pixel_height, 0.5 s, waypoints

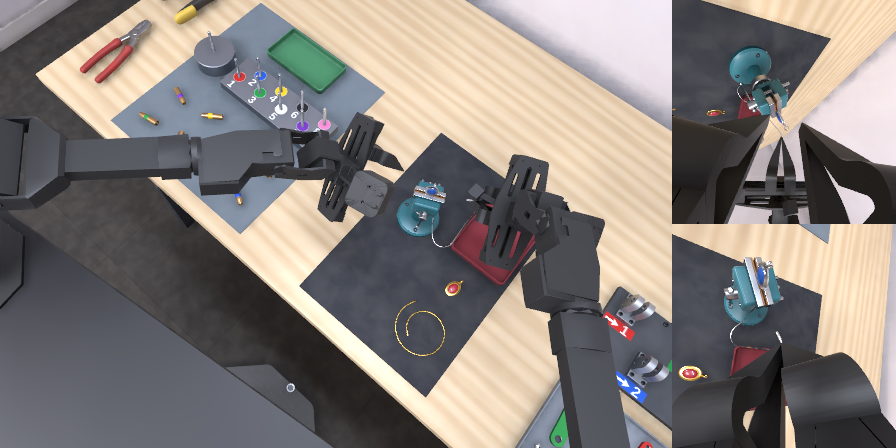R 247 637 289, -8 85 53, 24 -49 83, 0. L 112 624 322, 79 59 15, 35 -64 69, 29. Camera 771, 4 93 37, 100 -4 0

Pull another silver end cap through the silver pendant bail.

R458191133500499500500 L408180134500501493500
